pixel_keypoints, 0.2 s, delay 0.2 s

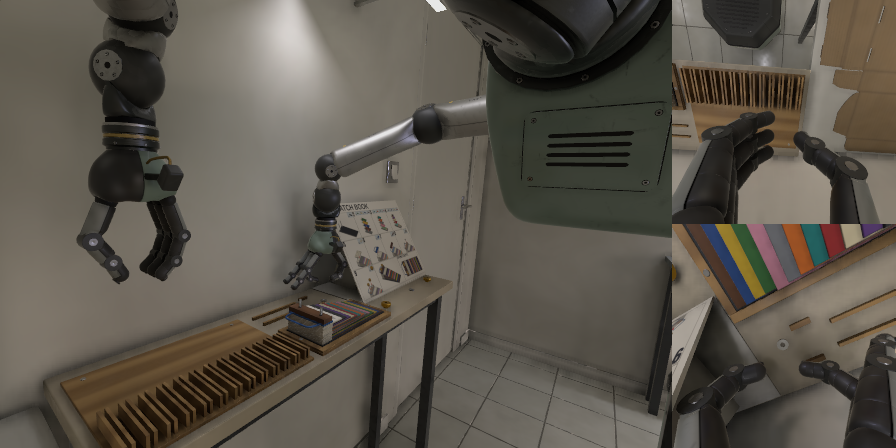R -34 161 926, -4 99 13, -86 3 -50, 33, tips 0 -28 130, 23 98 133, 0 23 130, -23 101 131. L -254 55 428, -4 99 14, -63 9 -77, 21, tips 0 20 144, 23 -19 147, 0 -19 147, -23 -18 146. Base. Camera 1166, 5 -99 -14

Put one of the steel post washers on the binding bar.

R488527501493589498480592504t500506499i500504495m500496501r500502498 L298421500282566496321557504t500500500i500500500m500500500r500500500 B500500500
